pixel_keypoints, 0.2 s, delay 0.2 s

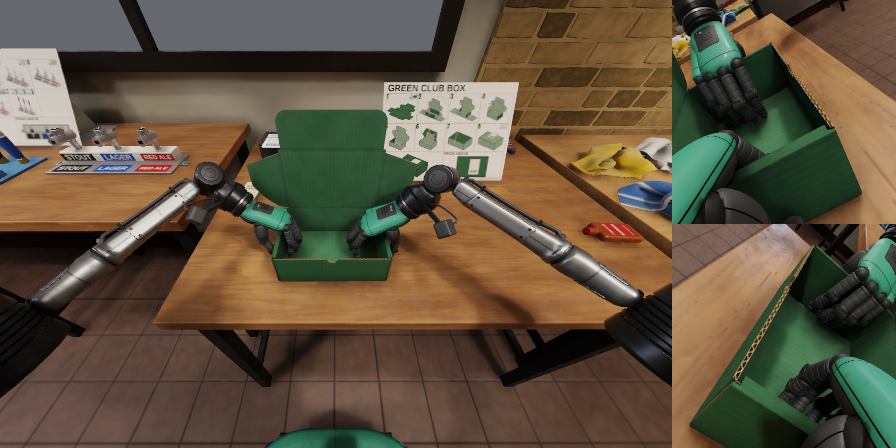R 89 67 533, 1 71 70, -100 -1 2, 64, tips 15 7 124, 20 85 126, 4 85 125, -13 80 122, -27 82 109. L -123 70 528, 14 83 54, -99 12 8, 6, tips 17 -36 123, 21 -57 124, 4 -59 124, -13 -58 121, -28 -59 109. Base. Head 0 32. Camera 439, 0 -71 -70

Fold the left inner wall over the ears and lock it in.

R543484512552540509520539509t500501500i501499500m500499500r500500500l500500500 L435484539445551521453549522t500491498i500504499m500500500r500500500l501501500 B500500500
